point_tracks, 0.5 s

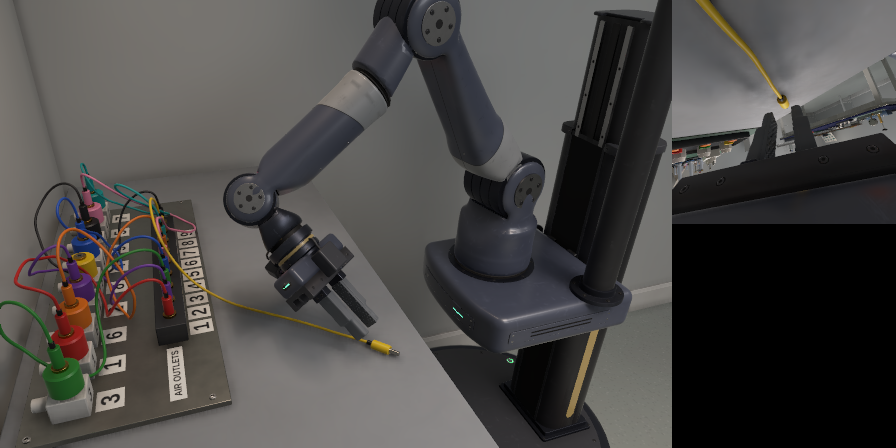R 36 134 718, 67 74 -2, 48 -42 77, 21. Base. Camera 498, 0 -88 -48
0: (302.1, 256.6, 0.720)
1: (354.8, 331.0, 0.702)
2: (368.2, 314.0, 0.734)
base: (0.000, 0.000, 0.000)

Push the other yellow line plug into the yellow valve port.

0: (318.2, 272.5, 0.721)
1: (373.5, 343.6, 0.710)
2: (380.0, 335.0, 0.725)
